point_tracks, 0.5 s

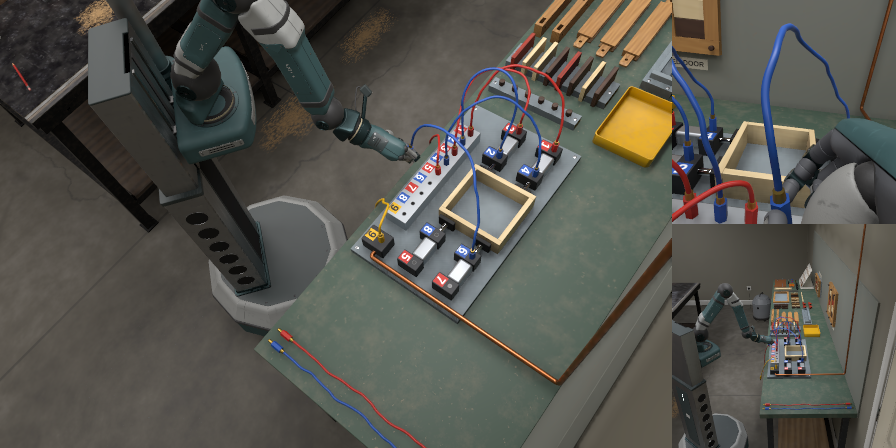R 186 -176 1365, 65 8 75, 56 62 -55, 3, tips 18 32 108, 18 56 110, 7 45 63. Base. Camera 2100, -16 -47 -87
0: (382.4, 141.1, 1.274)
1: (408.3, 148.1, 1.371)
2: (414.3, 153.3, 1.359)
3: (0.018, 0.032, 0.108)
4: (0.018, 0.056, 0.110)
5: (0.007, 0.045, 0.063)
base: (0.000, 0.000, 0.000)

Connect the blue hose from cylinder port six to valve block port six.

0: (396.7, 165.5, 1.296)
1: (429.1, 167.8, 1.377)
2: (433.5, 173.0, 1.366)
3: (0.020, 0.053, 0.093)
4: (0.024, 0.032, 0.091)
5: (0.007, 0.044, 0.064)
